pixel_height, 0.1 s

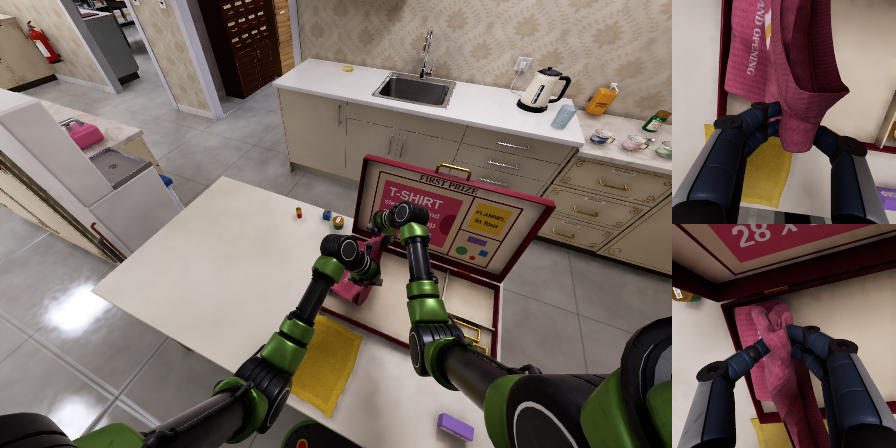R 166 761 595, 6 97 23, 85 7 -51, 11, tips 0 -19 144, 12 9 146, -12 8 147. L 89 759 418, 7 97 23, 94 1 -33, 4, tips 0 15 143, 12 -6 145, -12 -6 145. Base. Head -6 49. Camera 937, 0 75 66, 100 0 0

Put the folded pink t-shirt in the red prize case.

R382238172500500500489t500526487i500480489m500476487 L364281174500500501497t500477488i500520490m500519490 B500500500
